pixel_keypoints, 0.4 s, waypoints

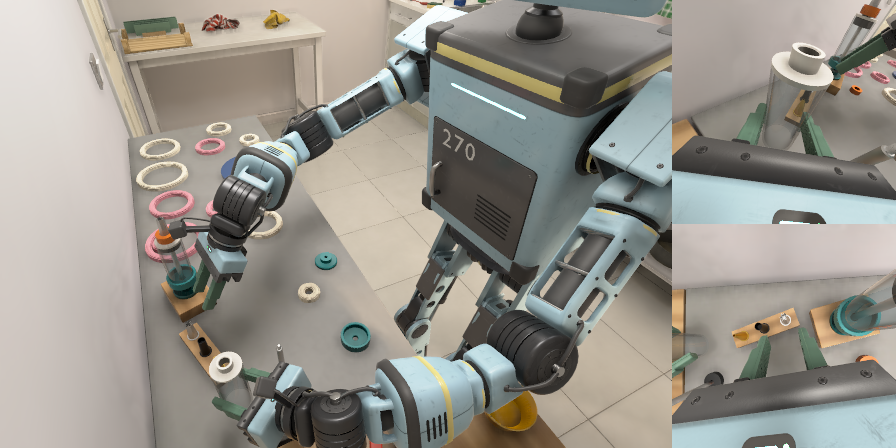R -251 135 742, -41 84 34, -57 -53 62, 40. L -169 269 634, -83 -1 55, 45 -58 68, 48. Base. Camera 699, 0 -76 -65

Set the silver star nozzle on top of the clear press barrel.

R382548515368638513357608513 L452773502408720497384768504 B500500500
